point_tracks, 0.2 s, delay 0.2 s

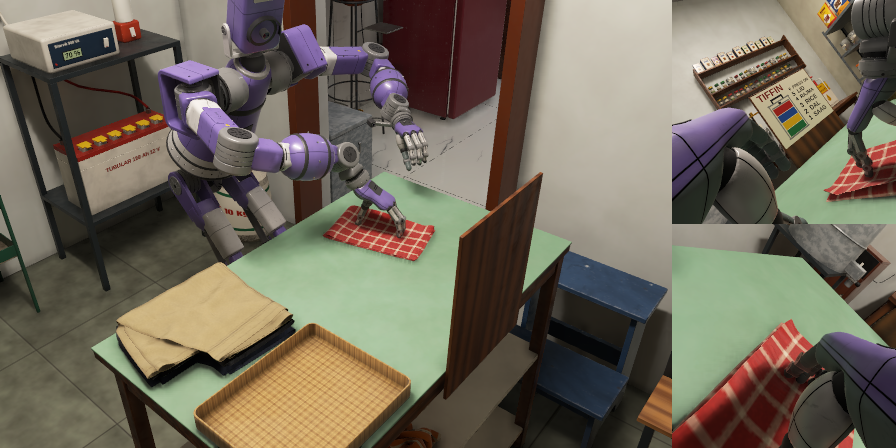R 117 4 1744, -1 84 54, 95 17 -26, 96, tips 15 -12 123, 21 104 125, 4 107 125, -12 107 121. L 214 -171 1829, 17 98 -11, -17 14 98, 48, tips 15 -15 125, 21 -79 125, 4 -79 125, -13 -79 121. Base. Camera 1766, -2 -84 -54
0: (380.7, 185.6, 1.679)
1: (357.9, 220.7, 1.759)
2: (399.6, 228.2, 1.729)
3: (0.015, -0.012, 0.123)
4: (0.021, 0.104, 0.125)
5: (0.004, 0.107, 0.125)
6: (-0.012, 0.107, 0.121)
10: (402.9, 121.5, 1.842)
11: (407.4, 165.1, 1.862)
12: (414.3, 159.5, 1.795)
13: (0.015, -0.015, 0.125)
14: (0.021, -0.079, 0.125)
15: (0.004, -0.079, 0.125)
16: (-0.013, -0.079, 0.121)
base: (0.000, 0.000, 0.000)

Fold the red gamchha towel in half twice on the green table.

0: (374.9, 184.7, 1.689)
1: (351.5, 220.7, 1.763)
2: (393.9, 225.7, 1.746)
4: (0.021, 0.107, 0.124)
5: (0.005, 0.101, 0.126)
6: (-0.012, 0.106, 0.121)
10: (403.0, 121.6, 1.842)
11: (407.5, 165.1, 1.862)
12: (414.3, 159.5, 1.795)
